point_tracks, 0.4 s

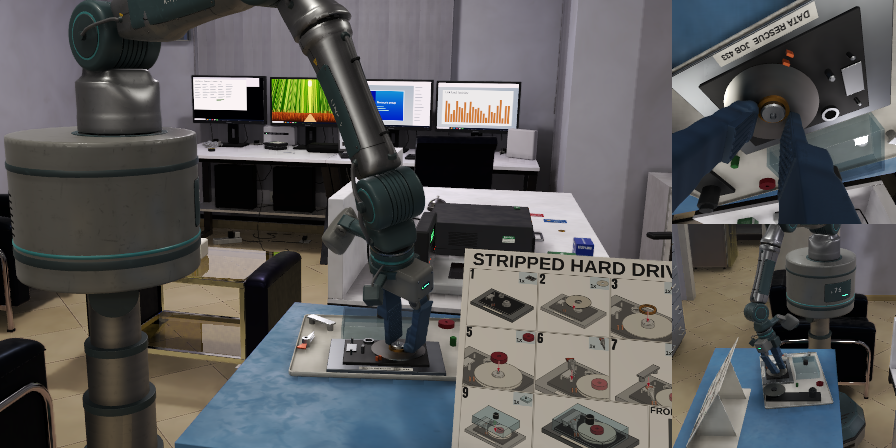R 95 173 1100, 8 84 53, -72 -32 62, 25. Base. Camera 450, 1 -98 -22
0: (392.3, 272.0, 1.036)
1: (406.8, 340.0, 1.086)
2: (384.5, 327.9, 1.114)
base: (0.000, 0.000, 0.000)

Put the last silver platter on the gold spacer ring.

0: (391.8, 270.0, 1.036)
1: (407.0, 338.5, 1.085)
2: (383.3, 325.7, 1.115)
